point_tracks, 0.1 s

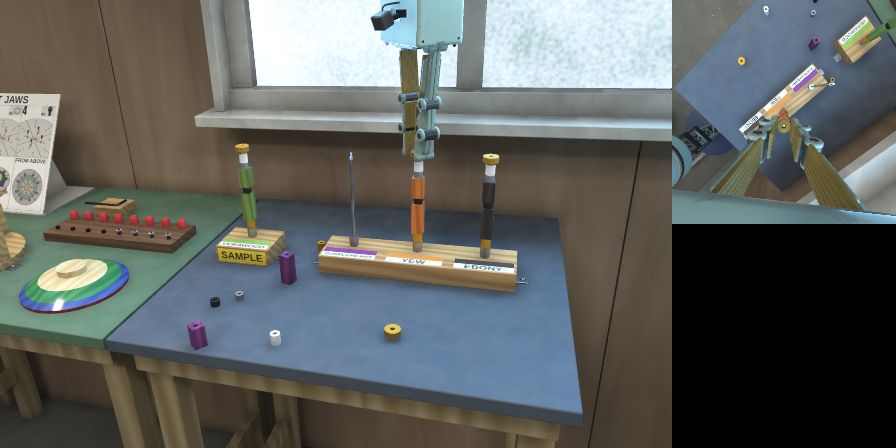R 139 -137 969, 4 91 41, -41 -36 84, 25. Base. Camera 515, -5 -91 -41
0: (418.3, 69.5, 0.920)
1: (424.2, 145.3, 0.950)
2: (410.3, 139.0, 0.988)
base: (0.000, 0.000, 0.000)

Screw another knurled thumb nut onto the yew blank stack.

0: (418.7, 70.1, 0.921)
1: (420.0, 145.8, 0.952)
2: (415.4, 139.5, 0.988)
